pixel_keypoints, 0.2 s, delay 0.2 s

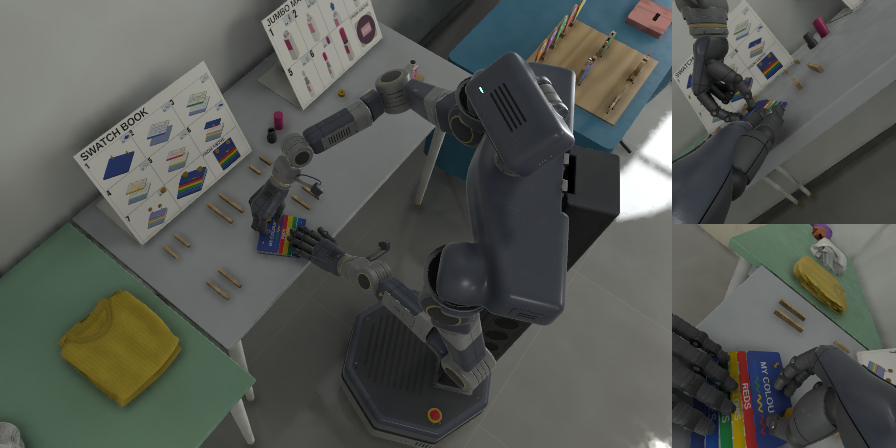R -175 -1 1599, -5 50 87, -68 61 -39, 27, tips 15 25 125, 24 68 125, 6 68 125, -10 40 66, -21 39 59. L -43 94 1635, -32 27 91, 70 72 3, 30, tips 55 -104 74, 27 -144 97, 4 -153 103, -18 -144 98, -40 -123 85. Base. Camera 2226, 5 -50 -87

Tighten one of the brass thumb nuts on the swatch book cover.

R430454506437483505426496507t500500500i500500500m500499499r500500500l500500499 L495538510490563508480551511t500500500i500500500m497514513r503521517l500500500 B500500500
